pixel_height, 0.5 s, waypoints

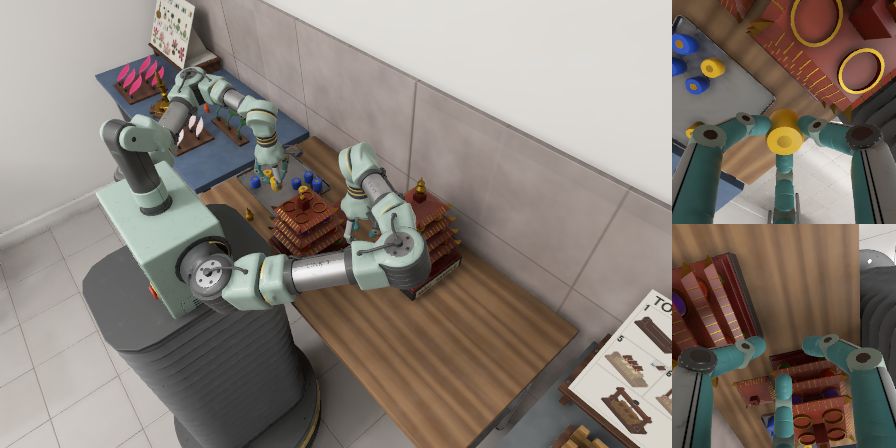R 13 870 768, 0 100 -1, -99 0 10, 41, tips 0 -29 146, 25 14 147, -25 14 147. L -244 908 1038, 0 100 1, 37 1 -93, 30, tips 0 23 146, 20 -11 145, -20 -11 145. Base. Camera 1118, -4 73 68, 100 6 0

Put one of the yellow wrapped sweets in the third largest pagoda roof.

R360232248500500500499t500500500i500500500m500500500 L290186267500511499485t500483493i479512488m521512488 B500500500
